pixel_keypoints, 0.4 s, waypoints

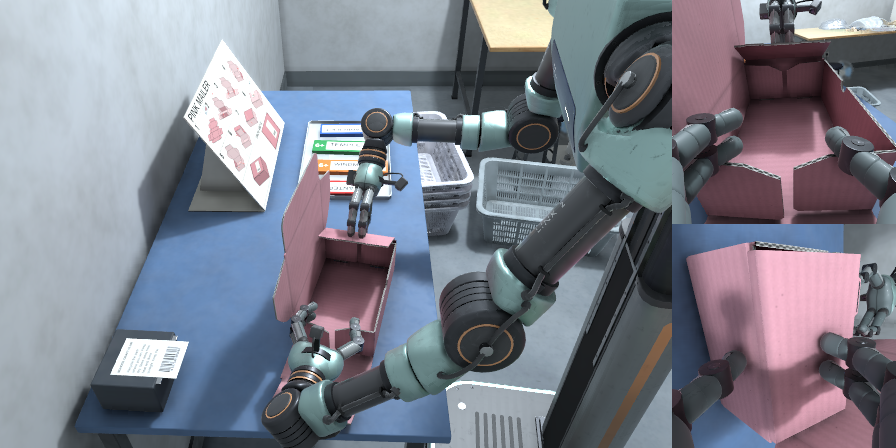R 49 19 1177, -18 97 -19, -17 -22 -96, 55, tips 0 -37 146, 12 35 147, -12 35 147. L -7 172 1018, 24 -50 83, 96 23 -14, 62, tips 0 40 146, 12 -38 147, -12 -39 146. Base. Camera 877, -2 -76 -65

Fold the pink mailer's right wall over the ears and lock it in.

R528437471523519498518525502t500501500i500500500m500501500 L479715504521654503475637504t500503500i500500500m500498500 B500500500
